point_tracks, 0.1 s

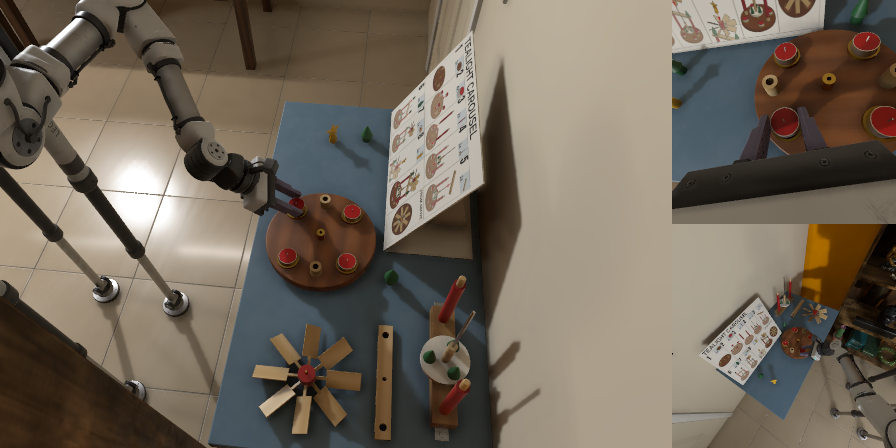R -90 -46 1082, 71 34 62, 7 84 -54, 37. Base. Camera 940, 0 -54 -84
0: (249.3, 180.1, 1.008)
1: (293.6, 191.4, 1.098)
2: (294.2, 212.5, 1.067)
base: (0.000, 0.000, 0.000)

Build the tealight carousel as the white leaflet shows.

0: (249.4, 181.6, 1.013)
1: (293.6, 193.2, 1.102)
2: (294.2, 213.1, 1.073)
